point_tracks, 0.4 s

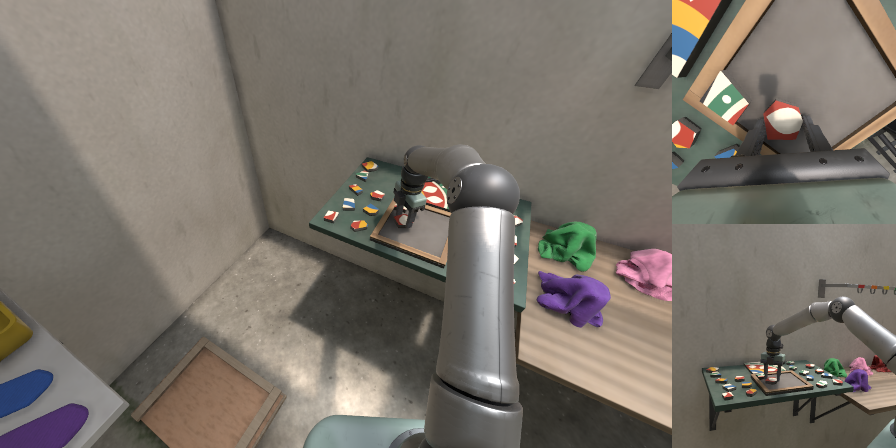R 228 -19 921, 0 72 70, 35 65 -67, 53. Camera 665, 0 -72 -70
0: (409.9, 188.4, 0.837)
1: (397.6, 210.5, 0.946)
2: (408.8, 224.5, 0.897)

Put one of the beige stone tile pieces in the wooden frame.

0: (410.6, 183.8, 0.828)
1: (398.8, 207.0, 0.935)
2: (408.6, 220.1, 0.889)
